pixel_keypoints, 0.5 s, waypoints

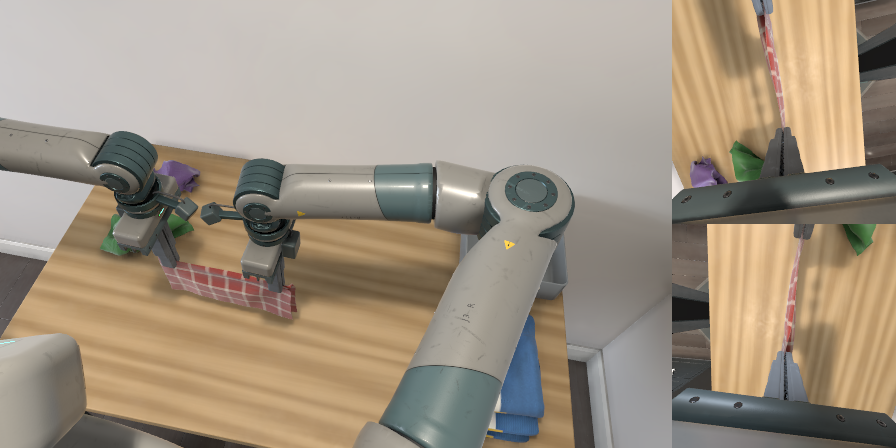R -106 105 895, -3 58 81, 24 -78 57, 2. L -304 64 919, -3 58 81, -24 79 -57, 2. Base. Camera 961, 2 -58 -81

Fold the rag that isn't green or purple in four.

R435533499439592502442580498 L317493500333556502336545498 B517434490
